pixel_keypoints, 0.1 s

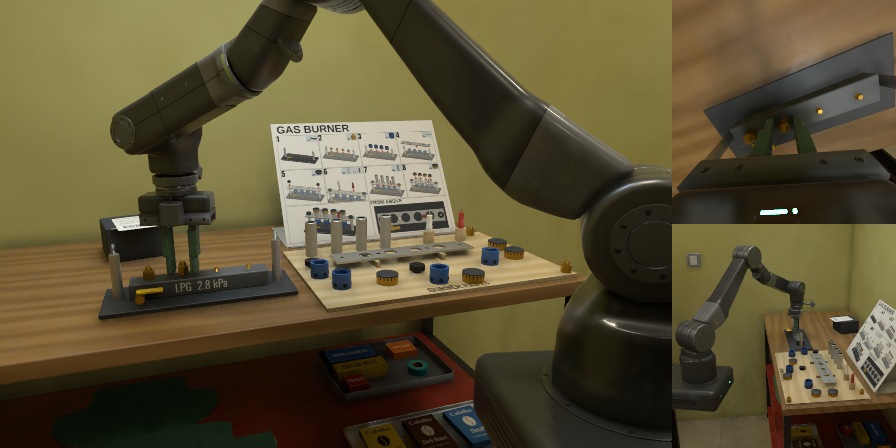R -254 68 847, 1 97 24, 100 -2 2, 27. Base. Camera 325, -1 -97 -24

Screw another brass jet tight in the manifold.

R341454500333563488361556512 B500500500
